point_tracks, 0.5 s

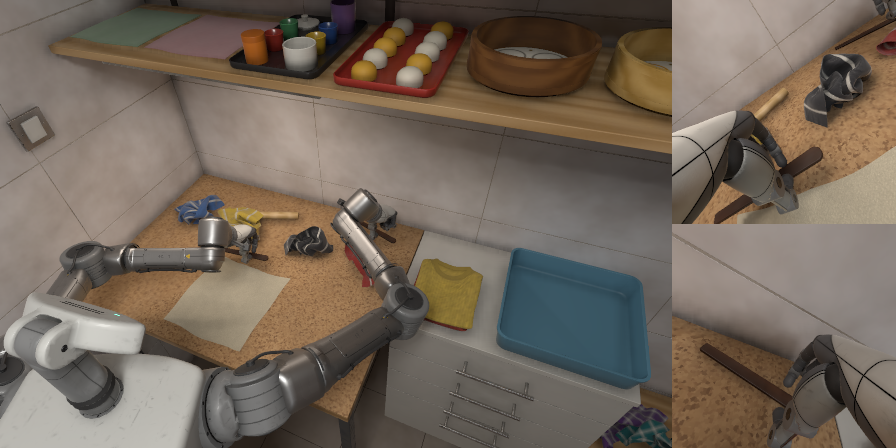R 147 28 1370, 5 72 69, 69 -53 50, 17, tips 16 27 122, 17 74 123, 7 47 80, -11 43 72. L -267 98 1296, 5 72 69, -27 68 -68, 3, tips 18 -38 123, 19 -67 124, 7 -48 70, -11 -46 61. Base. Camera 1806, -5 -72 -69
0: (380.0, 204.3, 1.287)
1: (375.7, 234.3, 1.361)
2: (382.7, 228.4, 1.379)
3: (0.016, 0.027, 0.122)
4: (0.017, 0.074, 0.123)
5: (0.007, 0.047, 0.080)
6: (-0.011, 0.043, 0.072)
10: (242.2, 227.1, 1.213)
11: (248.7, 256.8, 1.288)
12: (251.7, 251.5, 1.303)
13: (0.018, -0.038, 0.123)
14: (0.019, -0.067, 0.124)
15: (0.007, -0.048, 0.070)
16: (-0.011, -0.046, 0.061)
base: (0.000, 0.000, 0.000)

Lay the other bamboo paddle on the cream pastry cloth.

0: (380.3, 207.0, 1.303)
1: (376.1, 236.5, 1.377)
2: (382.9, 230.5, 1.396)
3: (0.016, 0.028, 0.122)
4: (0.017, 0.074, 0.124)
5: (0.006, 0.047, 0.081)
10: (242.3, 227.0, 1.212)
11: (248.9, 256.5, 1.289)
12: (251.5, 251.9, 1.302)
13: (0.019, -0.045, 0.121)
14: (0.020, -0.061, 0.122)
16: (-0.011, -0.045, 0.062)
